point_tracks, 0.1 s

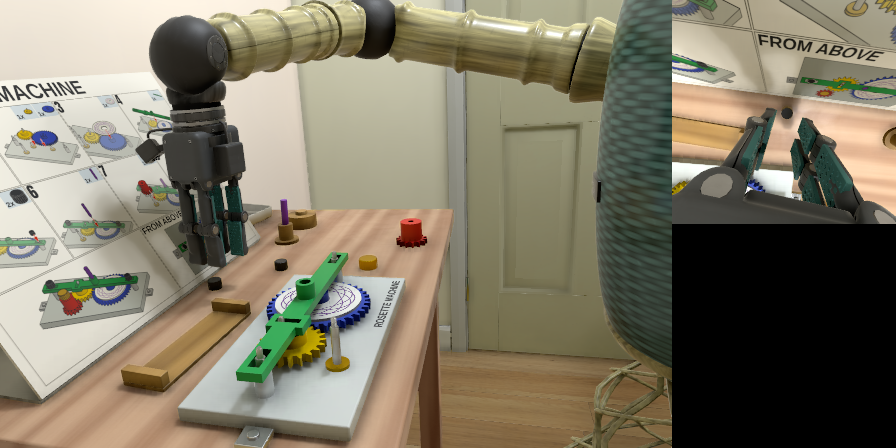R -150 28 667, 8 96 28, 46 -29 84, 32. Camera 268, -8 -95 -29
0: (202.8, 150.9, 0.633)
1: (203.4, 251.4, 0.645)
2: (229.6, 238.4, 0.689)

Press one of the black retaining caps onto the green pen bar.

0: (202.6, 153.7, 0.633)
1: (203.9, 254.0, 0.646)
2: (229.7, 240.4, 0.690)
